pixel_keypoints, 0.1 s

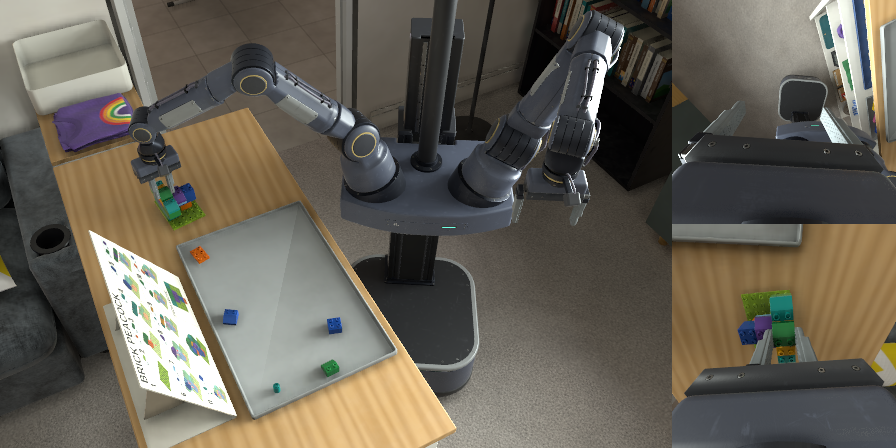R -454 -88 1748, 1 67 75, -83 42 -37, 30. L 439 -14 1394, 1 66 75, -100 -5 6, 110. Base. Camera 1348, -1 -66 -75

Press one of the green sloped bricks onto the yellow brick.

R319400500339442502317457499 L719428500675486500737490500 B500500500
